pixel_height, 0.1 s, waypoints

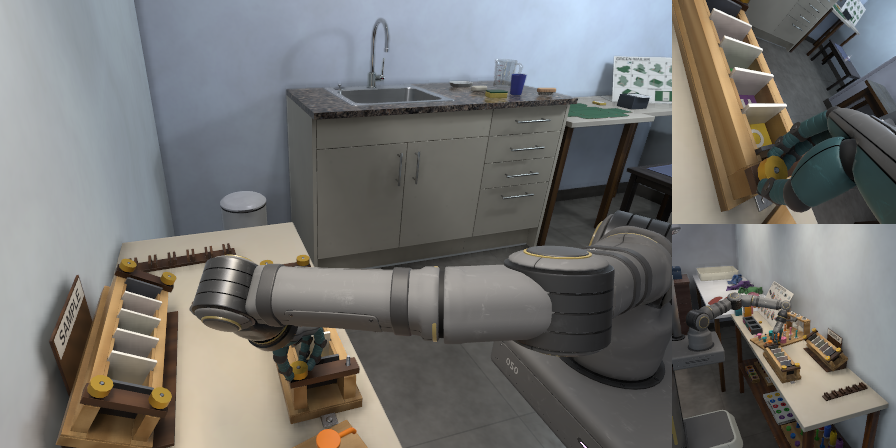R -48 451 461, -1 100 0, 65 0 76, 18, tips 14 23 104, 21 54 106, 5 54 105. Base. Camera 540, 0 44 90, 100 -1 0

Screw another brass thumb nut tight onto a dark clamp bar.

R298366089499537499486t503522492i497486496m499491496 B500501500
